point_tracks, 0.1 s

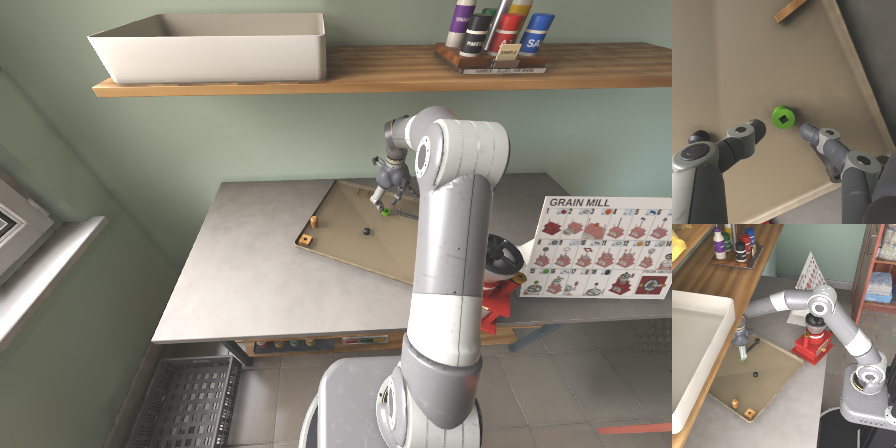R 197 -79 910, 3 67 75, 85 -41 32, 39, tips 0 -33 176, 30 124 157, 0 29 178, -30 121 161. Base. Camera 1504, 0 -68 -73
0: (391.6, 176.4, 0.821)
1: (380.9, 205.1, 0.901)
2: (393.1, 199.3, 0.920)
3: (0.000, -0.033, 0.176)
4: (0.030, 0.124, 0.157)
5: (0.000, 0.029, 0.178)
6: (-0.030, 0.121, 0.161)
base: (0.000, 0.000, 0.000)

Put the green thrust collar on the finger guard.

0: (391.7, 177.8, 0.824)
1: (380.9, 206.1, 0.905)
2: (393.3, 200.2, 0.923)
4: (0.030, 0.125, 0.156)
5: (0.000, 0.030, 0.178)
6: (-0.030, 0.125, 0.157)
